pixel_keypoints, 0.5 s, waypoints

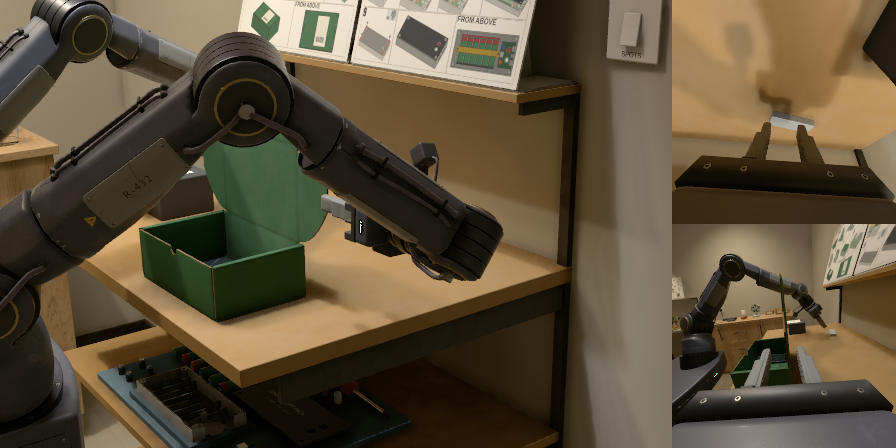R 10 -30 1235, -60 -22 76, 80 -17 58, 36. L -113 -87 1752, 46 71 54, -57 -23 79, 36. Base. Camera 1287, -3 -95 -30

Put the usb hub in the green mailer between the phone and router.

R567495500488471499524460501 L428358532452425531468433532 B500500500
